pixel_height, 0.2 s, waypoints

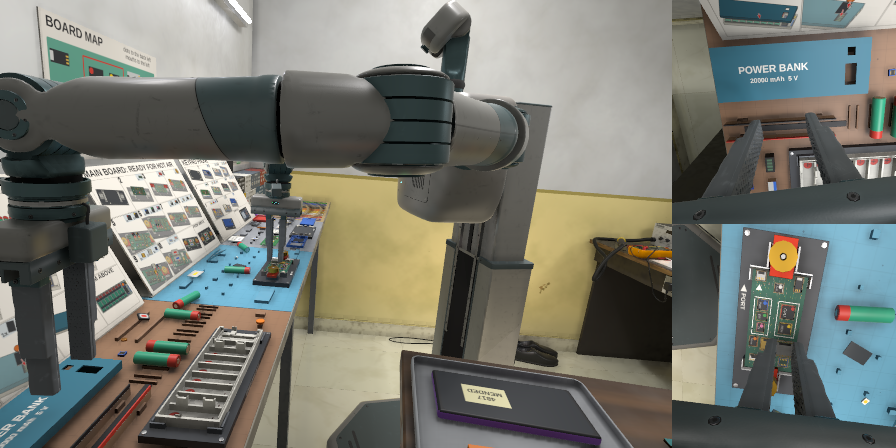R -144 314 966, 0 100 0, -100 0 4, 18. L -277 255 360, 0 100 0, -4 0 100, 50. Base. Camera 352, 2 21 98, 100 -7 0

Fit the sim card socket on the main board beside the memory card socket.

R274256035499500500482 L064363096 B500500500
